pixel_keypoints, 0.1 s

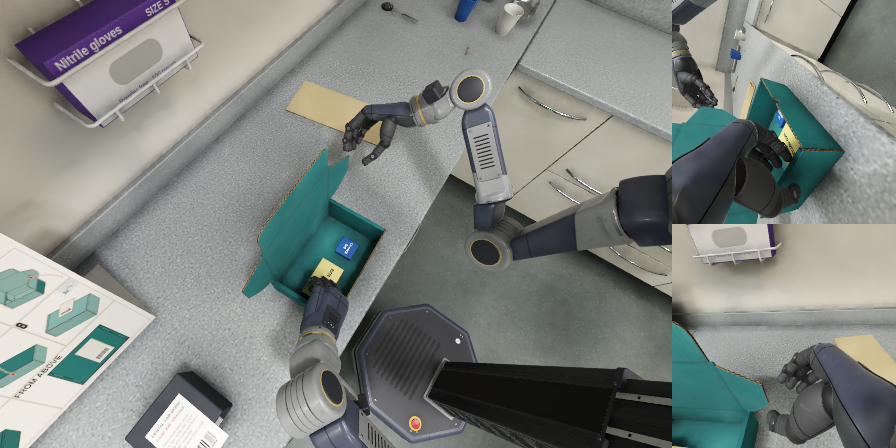R 46 -152 636, -49 74 46, -73 -64 25, 35, tips 15 22 124, 21 72 125, 4 72 125, -12 73 122, -27 75 109. L -42 165 604, -43 8 90, -60 72 -35, 28, tips 15 -25 124, 21 -68 126, 3 -68 125, -12 -68 122, -28 -70 109. Base. Camera 694, 6 -40 -91

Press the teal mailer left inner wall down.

R553314500531404499510380501t500499500i500500500m500500500r500500500l500500500 L507635451472631460484604458t500500500i500500500m500500500r500500500l500499500 B500500500
